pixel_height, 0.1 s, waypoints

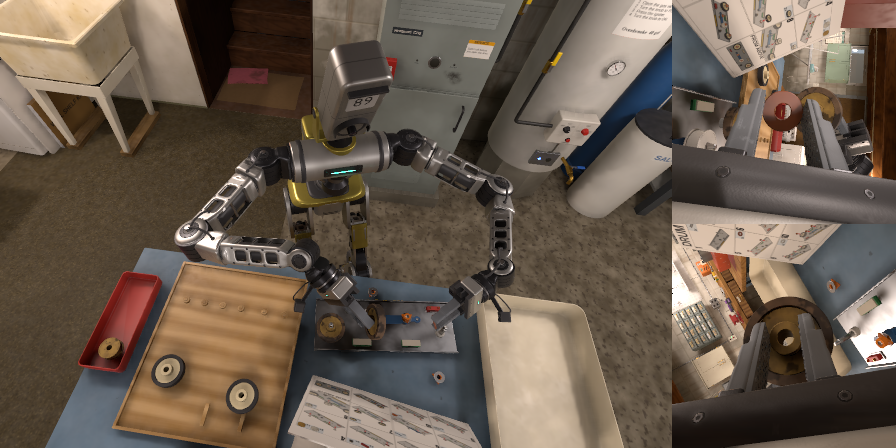R 108 781 253, 69 46 -56, -30 88 36, 26. L 289 811 266, -81 20 -55, -30 -95 10, 32. Base. Camera 1014, 4 83 55, 100 -5 0

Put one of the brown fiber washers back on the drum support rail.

R321318213501506527490 L439322176506500465488 B500500500
